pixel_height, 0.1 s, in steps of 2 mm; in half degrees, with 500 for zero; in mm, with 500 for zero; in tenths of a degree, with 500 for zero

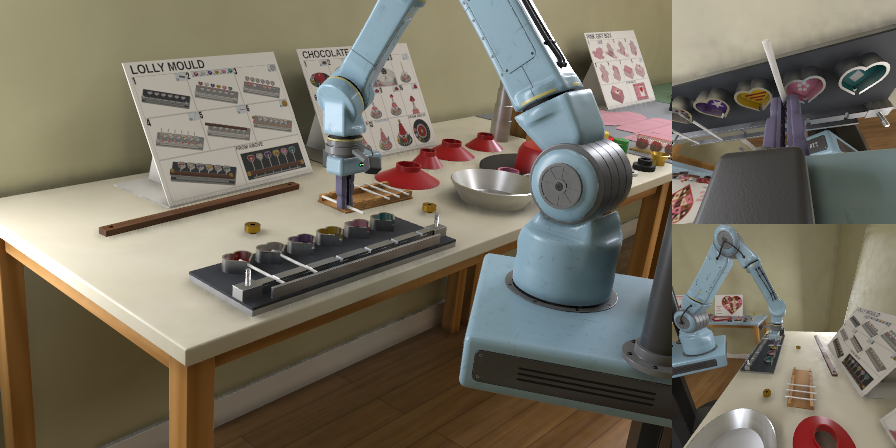R 47 445 1351, 6 100 -6, 73 0 68, 4. Base. Camera 1303, 2 34 94, 100 -7 0

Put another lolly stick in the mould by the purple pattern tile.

R336211429500499500498 B500500500
